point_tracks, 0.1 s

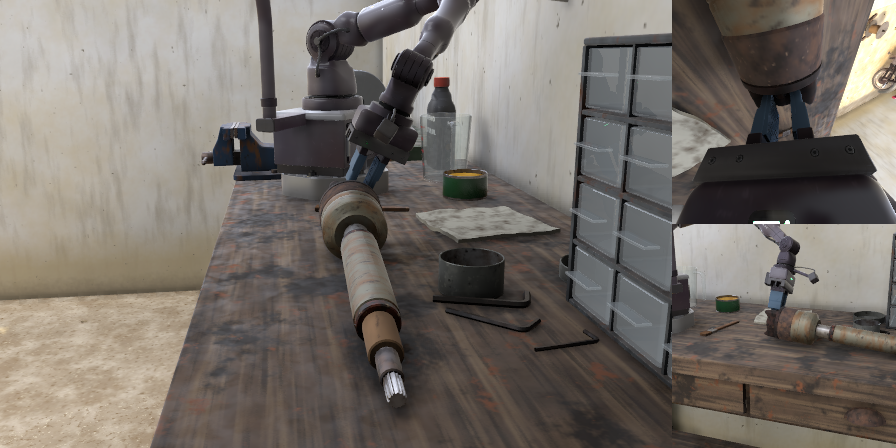R 39 -71 1032, -41 87 26, -91 -37 -21, 18. Camera 1169, -2 -97 -25
0: (393.3, 107.0, 1.001)
1: (370.8, 182.3, 1.036)
2: (348.8, 173.0, 1.028)

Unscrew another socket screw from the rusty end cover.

0: (393.3, 106.9, 1.000)
1: (365.7, 180.0, 1.034)
2: (354.1, 175.1, 1.030)
